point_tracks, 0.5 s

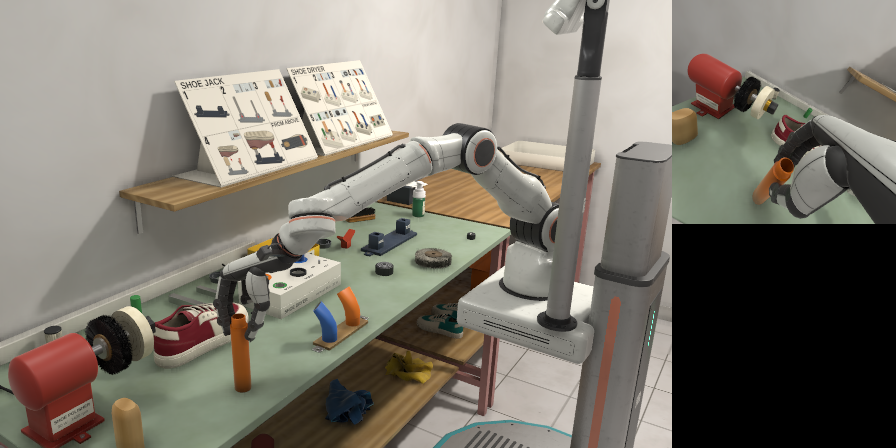R -195 214 1289, -11 97 20, -81 -21 54, 26, tips 22 41 176, 34 91 178, 8 87 178, -14 58 83, -30 58 75. Base. Camera 762, 0 -95 -32
0: (245.0, 271.3, 1.265)
1: (248.4, 330.5, 1.277)
2: (231.9, 323.8, 1.302)
3: (0.022, 0.041, 0.176)
4: (0.034, 0.091, 0.178)
5: (0.008, 0.087, 0.178)
6: (-0.014, 0.058, 0.083)
7: (-0.030, 0.058, 0.075)
base: (0.000, 0.000, 0.000)

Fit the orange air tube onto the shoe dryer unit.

0: (249.5, 249.4, 1.285)
1: (249.1, 306.8, 1.301)
2: (239.0, 302.1, 1.320)
3: (0.023, 0.063, 0.170)
4: (0.032, 0.079, 0.175)
5: (0.008, 0.078, 0.174)
6: (-0.014, 0.059, 0.080)
7: (-0.031, 0.059, 0.072)
